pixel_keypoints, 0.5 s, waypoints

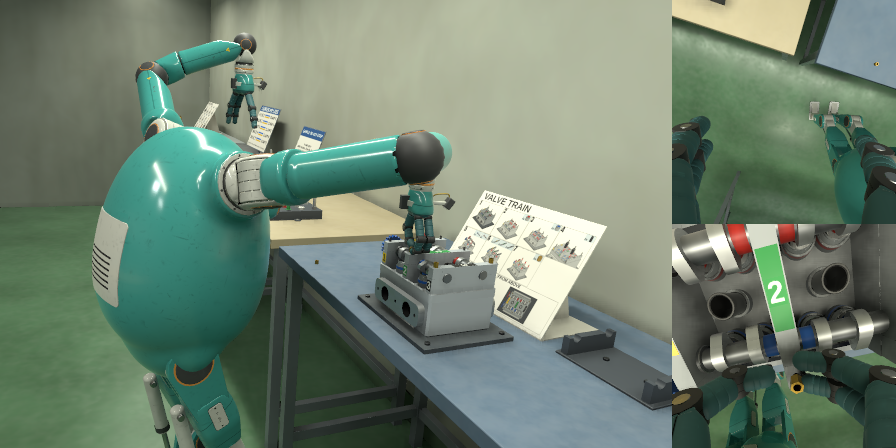R 182 63 1322, -7 97 24, 24 25 -94, 16, tips 0 -15 129, 12 15 130, -12 21 133. L -298 -327 1814, -7 97 24, 61 23 -76, 126, tips 0 75 145, 12 -74 147, -12 -74 147. Base. Camera 1400, 7 -97 -24

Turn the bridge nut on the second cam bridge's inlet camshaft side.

R575466486568539484573544489t500500501i500499500m500493497 L408289501418349501396343501 B500500500
